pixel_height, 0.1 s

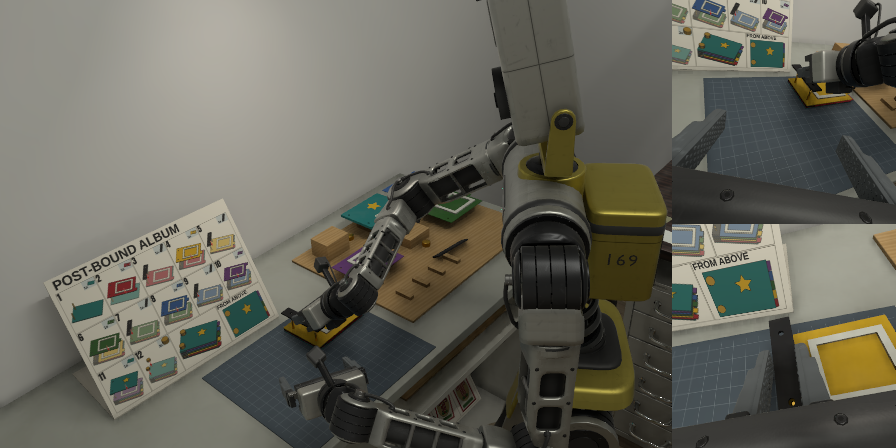R -145 908 1146, -59 61 53, 66 0 75, 23. L -105 847 900, -33 37 87, 94 0 35, 110. Base. Camera 973, -4 51 86, 100 8 0

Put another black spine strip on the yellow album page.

R303316061500500500487 L315373126 B500500500
